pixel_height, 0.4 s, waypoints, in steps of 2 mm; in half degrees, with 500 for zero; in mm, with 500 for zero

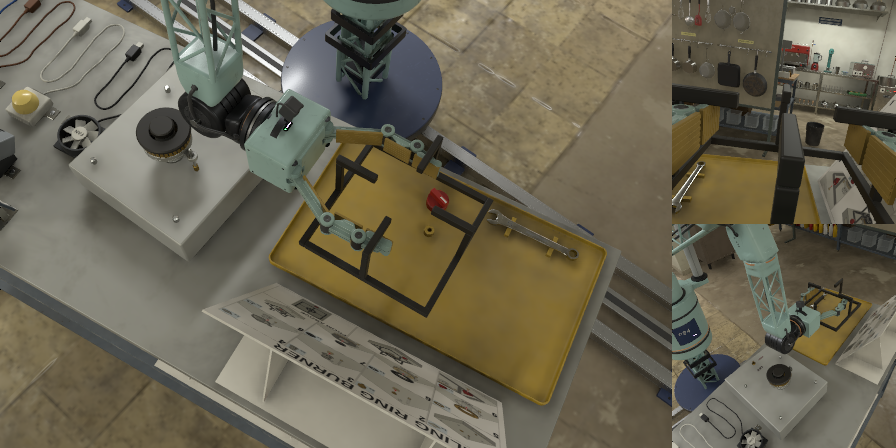R 119 820 421, 85 0 -52, -52 1 -85, 134. Camera 1833, 2 90 43, 100 -2 0

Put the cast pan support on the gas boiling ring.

R343168521499501500500
